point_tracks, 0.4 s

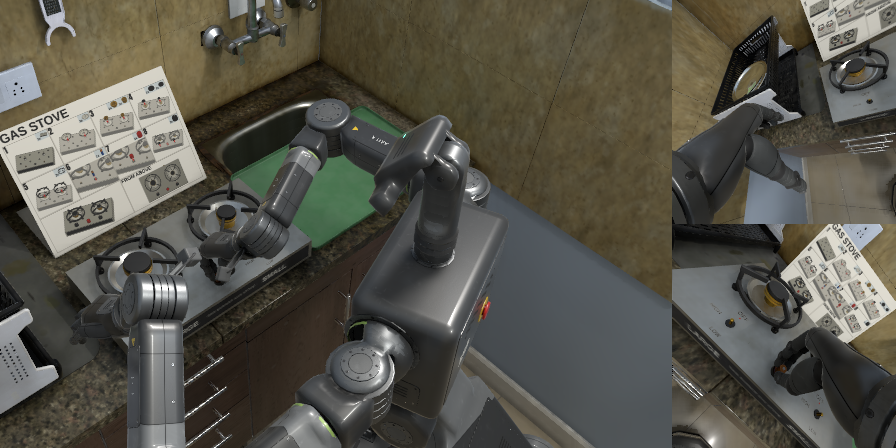R -246 109 1429, -9 65 76, -85 -45 28, 5, tips 14 36 124, 23 55 125, 6 57 125, -10 43 56, -22 42 51. L -336 186 1077, -6 69 73, 89 36 -27, 96, tips 15 12 123, 21 -106 124, 4 -106 125, -13 -107 122, -28 -104 102. Base. Camera 2039, 6 -69 -72
0: (215.3, 238.8, 1.338)
1: (222.5, 277.5, 1.426)
2: (213.0, 271.9, 1.433)
3: (0.014, 0.036, 0.124)
4: (0.023, 0.055, 0.125)
5: (0.006, 0.057, 0.125)
6: (-0.010, 0.043, 0.056)
7: (-0.022, 0.042, 0.051)
10: (108.6, 294.4, 0.990)
11: (152.6, 355.8, 1.062)
12: (93.4, 325.9, 1.093)
13: (0.015, 0.012, 0.123)
14: (0.021, -0.106, 0.124)
15: (0.004, -0.106, 0.125)
16: (-0.013, -0.107, 0.122)
17: (-0.028, -0.104, 0.102)
base: (0.000, 0.000, 0.000)

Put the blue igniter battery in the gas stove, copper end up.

0: (215.7, 238.4, 1.337)
1: (223.4, 277.4, 1.424)
2: (213.0, 271.3, 1.432)
3: (0.014, 0.034, 0.124)
4: (0.023, 0.056, 0.125)
5: (0.006, 0.059, 0.125)
